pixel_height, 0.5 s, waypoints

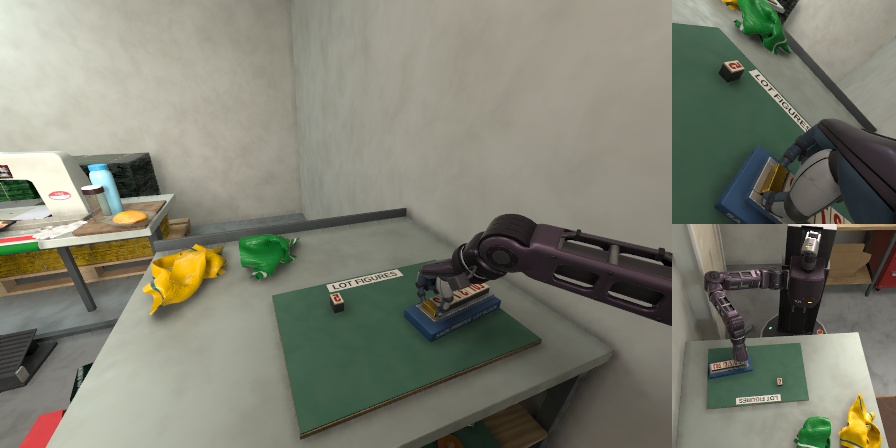R 183 344 396, 0 100 -1, -44 1 90, 16, tips 13 19 104, 14 58 105, 5 38 53, -9 36 47, -18 35 42. Base. Camera 405, 0 40 91, 100 0 0

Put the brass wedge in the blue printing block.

R430303062501500500508t500494500i500506500m500500501r500500500l501499501 B500500500
